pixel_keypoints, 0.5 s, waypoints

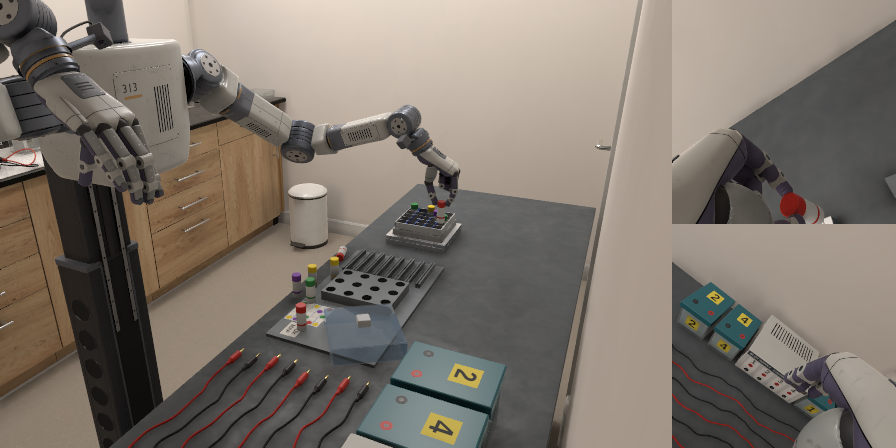R -273 -51 684, 2 92 38, 89 16 -42, 96, tips 15 -12 123, 21 106 124, 4 106 125, -13 107 122, -28 104 102. L 269 -59 1393, 2 93 38, -95 -9 29, 7, tips 15 -31 124, 16 -62 125, 7 -45 63, -10 -41 57, -22 -41 51. Base. Camera 632, -1 -92 -38

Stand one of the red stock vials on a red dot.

R265292500 L614380575609443572616445574t501488496i502512496m500500501r499499499l500500500 B500500500
